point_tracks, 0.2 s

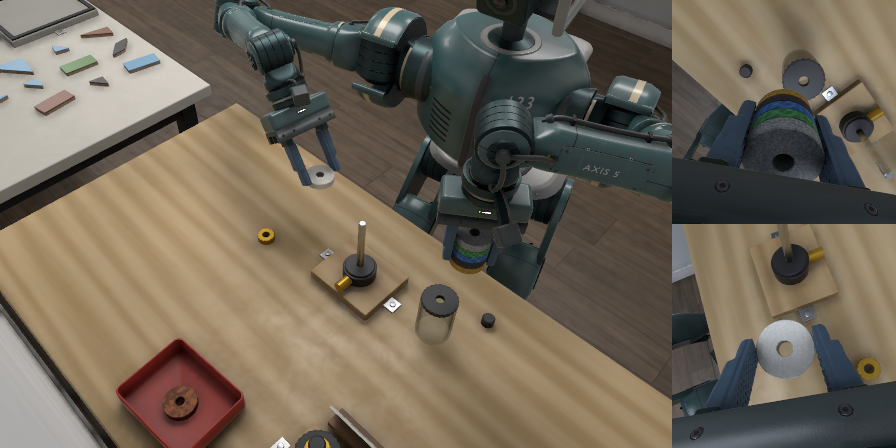R -28 -89 994, 37 89 27, -80 45 -40, 49. L 185 39 811, -1 67 74, -99 -12 10, 49. Base. Camera 1639, 1 -67 -74
0: (291.2, 103.5, 0.961)
1: (334.8, 162.1, 1.007)
2: (301.9, 178.9, 0.980)
10: (486.0, 189.7, 0.722)
11: (443.4, 248.2, 0.815)
12: (493.7, 254.7, 0.808)
base: (0.000, 0.000, 0.000)

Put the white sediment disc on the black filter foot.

0: (303.0, 101.5, 0.914)
1: (346.2, 164.6, 0.957)
2: (314.3, 180.2, 0.933)
10: (486.1, 189.7, 0.722)
11: (445.6, 248.4, 0.814)
12: (491.6, 254.3, 0.808)
